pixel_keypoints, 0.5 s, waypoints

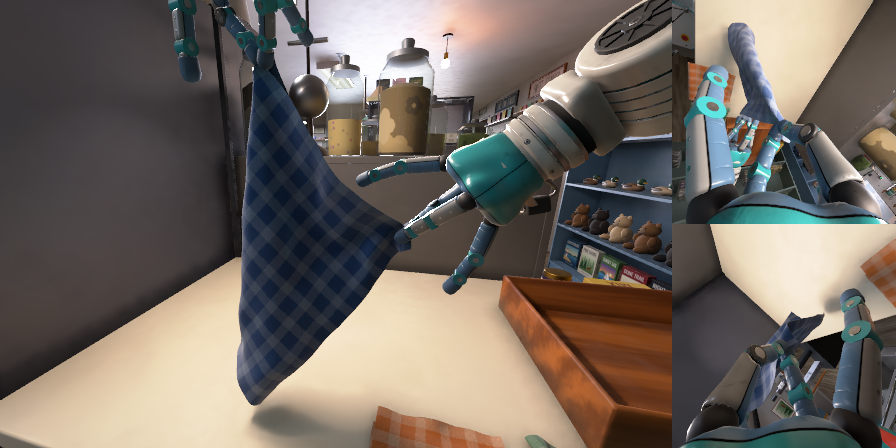R 80 9 296, -63 54 55, -45 33 -83, 0, tips 0 -5 124, 76 0 122, 0 3 127, -76 0 122. L -81 -173 268, 17 79 59, -82 -23 53, 0, tips 0 -1 122, 75 0 122, 0 -8 126, -83 0 119. Base. Head 14 14. Camera 321, 0 -97 -25

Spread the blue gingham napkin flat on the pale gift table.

R692352419589485467586497469t500517490i500500500m500472483r500500500 L356087548406272538414272530t500487491i501500500m500527482r498500499 B500500500
